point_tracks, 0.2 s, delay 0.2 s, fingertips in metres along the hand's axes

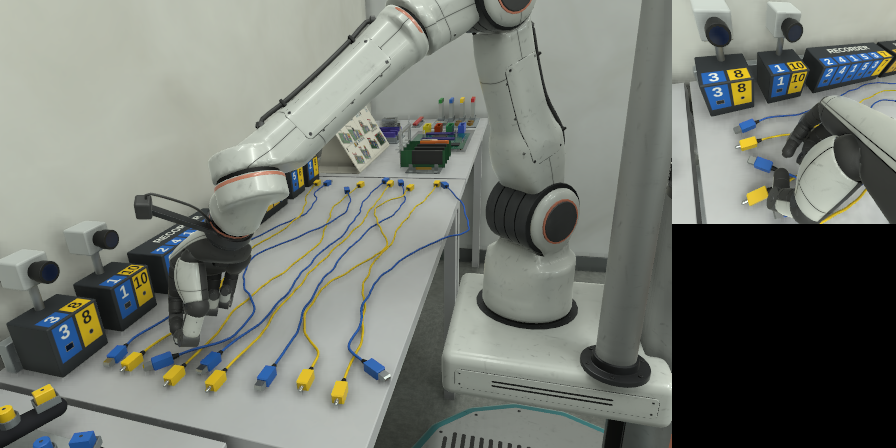R -232 173 716, -19 98 7, -44 -15 89, 8, tips 25 46 154, 25 88 156, 9 62 106, -14 57 93, -30 56 84. Base. Camera 429, -8 -93 -36
0: (192.3, 261.2, 0.707)
1: (180.2, 343.4, 0.703)
2: (177.4, 336.7, 0.728)
3 thumb: (0.025, 0.046, 0.154)
4 index: (0.025, 0.088, 0.156)
5 middle: (0.009, 0.062, 0.106)
6 ring: (-0.014, 0.057, 0.093)
7 little: (-0.030, 0.056, 0.084)
base: (0.000, 0.000, 0.000)

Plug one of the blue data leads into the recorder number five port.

0: (191.2, 261.2, 0.706)
1: (179.3, 343.9, 0.701)
2: (176.2, 337.4, 0.725)
3 thumb: (0.025, 0.046, 0.155)
7 little: (-0.030, 0.056, 0.083)
